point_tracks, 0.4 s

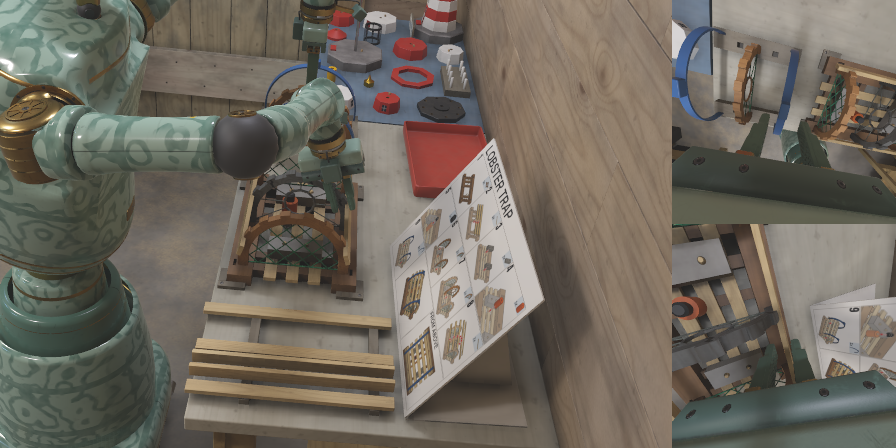R 13 -38 1454, 21 78 58, 98 -15 -15, 21. L -49 -310 1626, -9 79 60, -3 60 -80, 40. Base. Camera 956, 9 -79 -60
0: (327.8, 147.8, 1.384)
1: (331.1, 204.2, 1.457)
2: (352.8, 200.8, 1.450)
10: (315.9, 17.3, 1.553)
11: (310.4, 79.3, 1.602)
12: (312.0, 66.1, 1.650)
base: (0.000, 0.000, 0.000)

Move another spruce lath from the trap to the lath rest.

0: (328.2, 151.0, 1.387)
1: (331.9, 207.1, 1.460)
2: (353.5, 203.5, 1.454)
10: (315.8, 17.3, 1.553)
11: (310.4, 79.3, 1.602)
12: (312.0, 66.1, 1.650)
